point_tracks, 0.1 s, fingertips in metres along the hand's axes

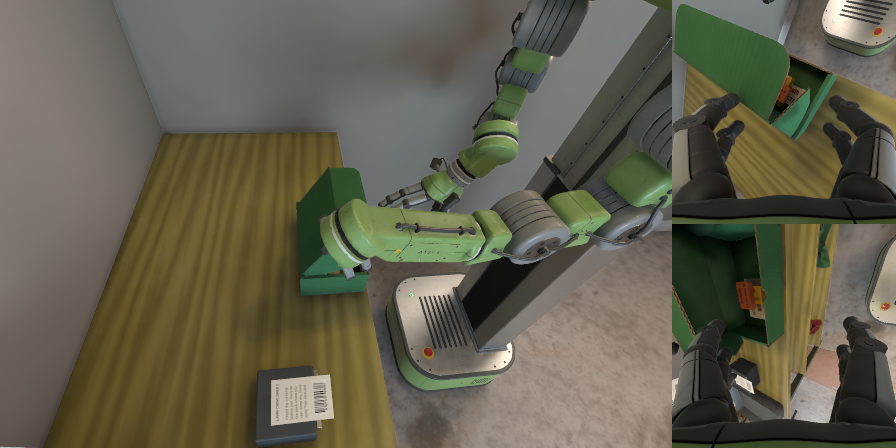R 176 -13 805, -55 58 60, 83 29 49, 126, tips 18 -74 147, 18 74 147, -18 74 147, -18 -74 146. L 16 43 703, -4 12 99, 43 90 -9, 100, tips 19 58 147, 18 -58 147, -18 -58 147, -18 58 146. Base. Camera 1546, 7 -65 -76
0: (444.3, 185.6, 0.734)
1: (384.7, 208.4, 0.770)
2: (428.0, 226.0, 0.841)
3 thumb: (0.018, -0.074, 0.147)
4 index: (0.018, 0.074, 0.147)
5 middle: (-0.018, 0.074, 0.147)
6 ring: (-0.018, -0.074, 0.146)
10: (346.5, 239.4, 0.584)
11: (354.8, 269.1, 0.697)
12: (330.5, 218.2, 0.709)
13 thumb: (0.019, 0.058, 0.147)
14 index: (0.018, -0.058, 0.147)
15 middle: (-0.018, -0.058, 0.147)
16 ring: (-0.018, 0.058, 0.146)
base: (0.000, 0.000, 0.000)

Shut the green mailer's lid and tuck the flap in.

0: (444.1, 185.6, 0.732)
1: (384.4, 208.4, 0.768)
2: (427.8, 226.1, 0.840)
3 thumb: (0.018, -0.073, 0.147)
6 ring: (-0.018, -0.073, 0.146)
10: (327.3, 249.5, 0.602)
11: (338.5, 276.9, 0.716)
12: (315.1, 227.1, 0.727)
14 index: (0.018, -0.059, 0.147)
15 middle: (-0.018, -0.057, 0.147)
